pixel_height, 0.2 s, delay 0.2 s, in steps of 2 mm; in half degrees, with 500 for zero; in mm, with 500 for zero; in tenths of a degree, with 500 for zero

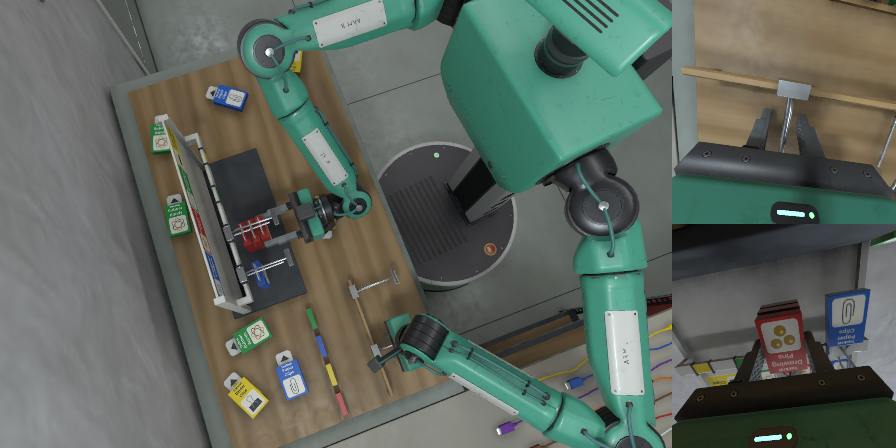R -147 1048 240, -94 1 -35, 35 1 -94, 51. L 140 1138 -7, -16 98 -6, -34 0 94, 34. Base. Camera 2051, 1 97 24, 100 -1 0

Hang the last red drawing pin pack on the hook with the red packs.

R264230501500500500513 L392343456500500500471 B500500500
